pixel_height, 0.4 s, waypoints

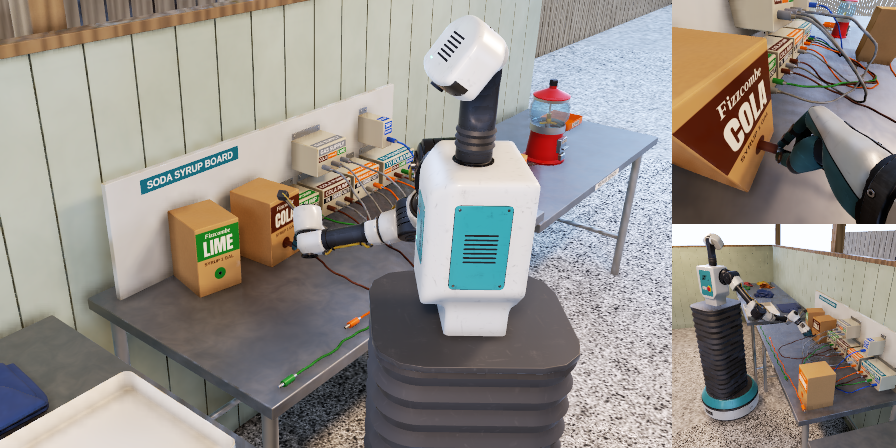R -100 990 1881, -45 83 33, 59 0 81, 0, tips 11 36 125, 16 55 126, 6 44 67, -10 41 60, -22 40 54. Base. Camera 1053, 0 44 90, 100 -1 0

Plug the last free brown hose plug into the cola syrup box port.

R290241064501498502500t504509497i502488496m500500500r500500500l500500500
